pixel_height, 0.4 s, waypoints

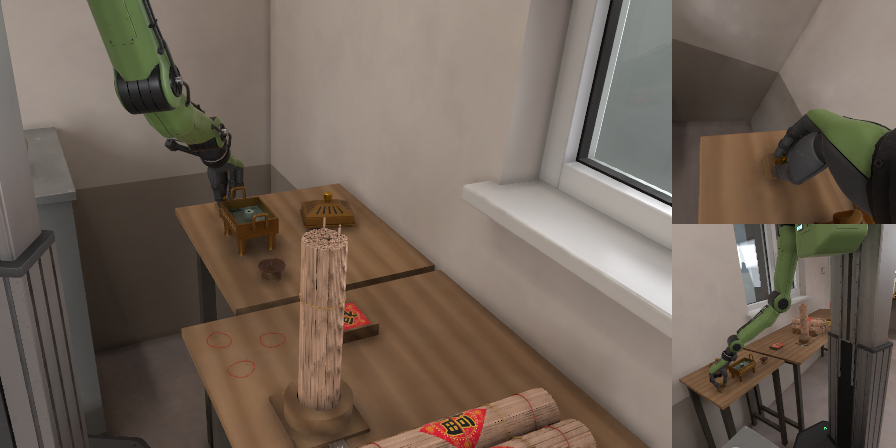R -235 654 1408, 0 100 0, 30 0 96, 9, tips 15 35 125, 24 58 126, 6 59 125, -10 40 66. Base. Camera 691, 2 45 89, 100 -4 0

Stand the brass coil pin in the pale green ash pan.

R223198037500500500491t500505499i500495499m501497500r500500500 B500500500
